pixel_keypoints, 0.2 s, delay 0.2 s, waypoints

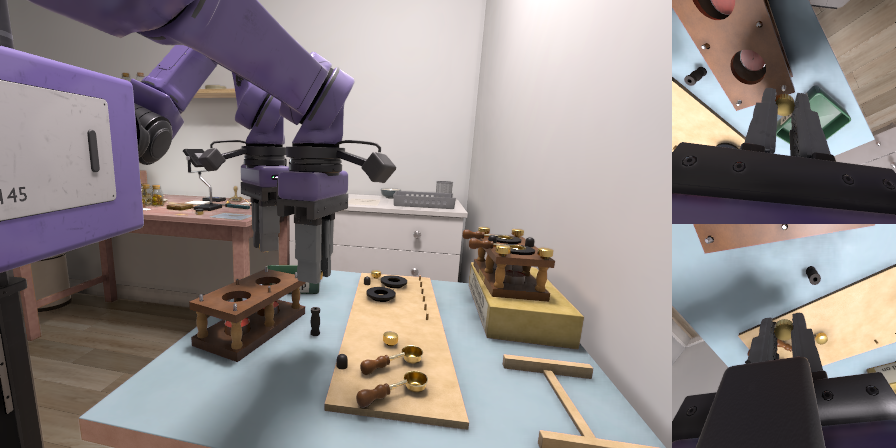R -27 57 464, -2 98 19, 42 -17 89, 18. L -114 28 596, -3 98 20, -54 -18 82, 18. Base. Camera 263, 2 -98 -20

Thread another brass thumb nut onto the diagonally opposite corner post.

R458424488455572495460562483 L428414499426522494433527506 B500500500
